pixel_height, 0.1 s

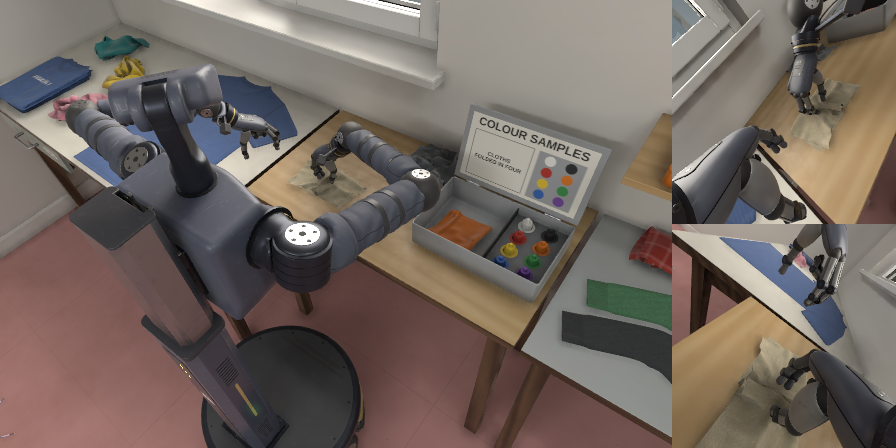R -141 979 1064, -2 100 -1, -75 -1 66, 28, tips 15 25 124, 23 69 126, 6 69 125, -10 41 65, -21 39 59. L -328 892 1113, 1 100 -1, -92 0 -40, 80, tips 14 1 124, 24 -94 126, 7 -94 125, -10 -40 66, -21 -39 60. Base. Camera 1006, -8 75 66, 99 11 0

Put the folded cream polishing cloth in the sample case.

R325177026500500500518t500491500i500508500m500508500r500499501l500500500 L260149114500500500501t500499500i500500500m500500500r500500499l500500499 B500500500
